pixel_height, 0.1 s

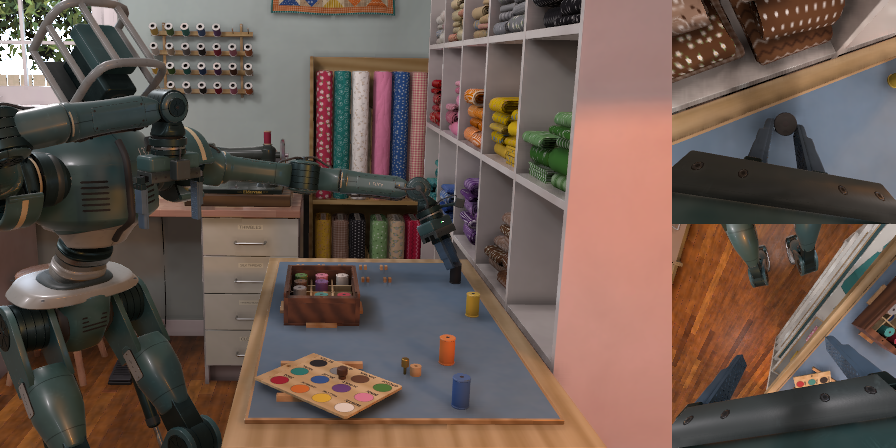R -309 293 1342, 0 100 0, 66 0 75, 110. L 305 500 1791, 42 87 -27, -55 0 -84, 29. Base. Camera 560, 0 22 98, 100 -1 0

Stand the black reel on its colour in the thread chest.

R170216267 L451254082500500500472 B500500500
